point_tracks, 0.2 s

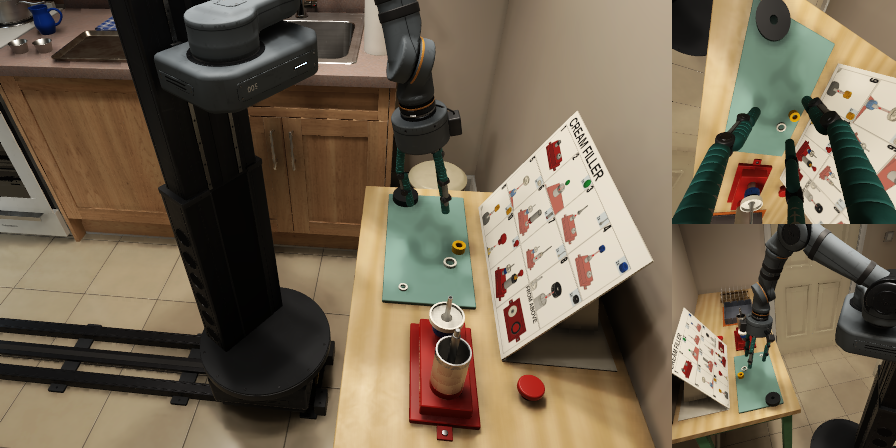R 196 -55 1007, 25 73 64, 53 -65 54, 74. Base. Camera 1615, -2 -75 -66
0: (423.2, 147.3, 0.931)
1: (420.8, 210.7, 0.982)
2: (440.6, 182.1, 1.033)
base: (0.000, 0.000, 0.000)

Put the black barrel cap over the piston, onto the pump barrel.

0: (419.2, 142.4, 0.972)
1: (420.3, 204.0, 1.019)
2: (427.3, 175.8, 1.082)
